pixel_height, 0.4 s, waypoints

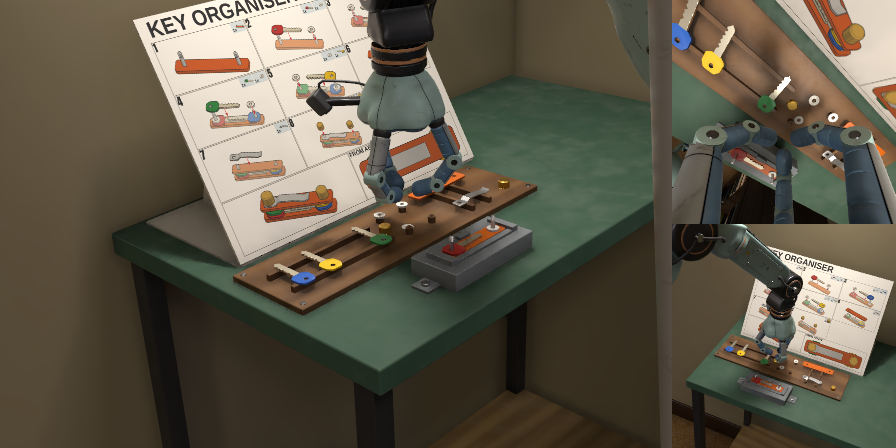R 51 434 989, 0 100 0, 58 0 82, 17, tips 0 -17 132, 14 8 132, -15 8 132. Base. Camera 495, -3 43 90, 100 6 0

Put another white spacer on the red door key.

R377196043501488500499t500500501i501500501m500501501 B500500500
